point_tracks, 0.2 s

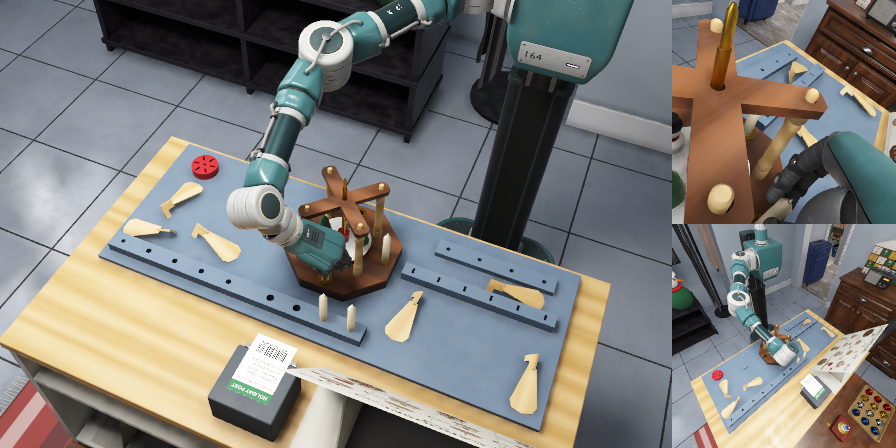R -19 67 1300, 3 46 89, 98 16 -11, 11, tips 16 34 125, 24 59 126, 6 61 126, -10 43 56, -22 42 51. Base. Camera 1948, 1 -63 -78
0: (321.8, 230.1, 1.194)
1: (316.2, 258.1, 1.302)
2: (332.9, 260.9, 1.298)
3: (0.016, 0.034, 0.125)
4: (0.024, 0.059, 0.126)
5: (0.006, 0.061, 0.126)
6: (-0.010, 0.043, 0.056)
7: (-0.022, 0.042, 0.051)
base: (0.000, 0.000, 0.000)

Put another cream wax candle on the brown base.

0: (321.9, 230.1, 1.194)
1: (312.6, 257.5, 1.303)
2: (336.7, 261.6, 1.298)
3: (0.016, 0.027, 0.124)
4: (0.024, 0.067, 0.125)
5: (0.006, 0.068, 0.125)
6: (-0.010, 0.041, 0.060)
7: (-0.021, 0.040, 0.055)
